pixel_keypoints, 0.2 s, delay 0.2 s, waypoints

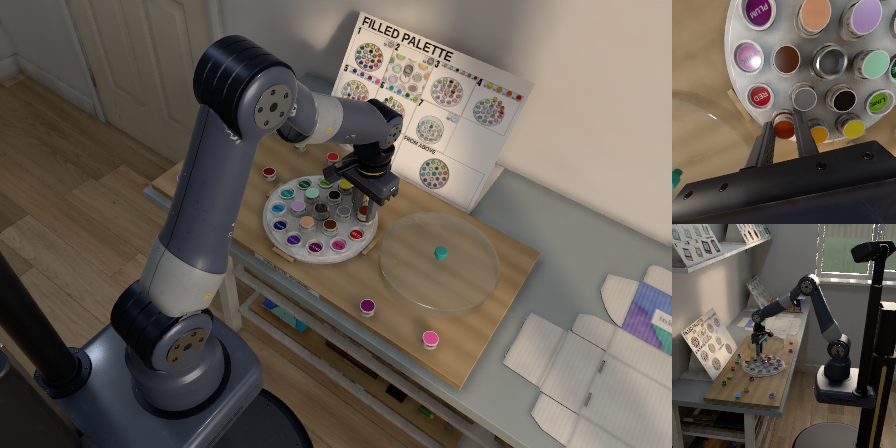R 57 -28 1081, -6 64 77, -69 -58 43, 26. Base. Camera 867, 6 -64 -76

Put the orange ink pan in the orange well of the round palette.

R533418505530485509523476499 B500500500
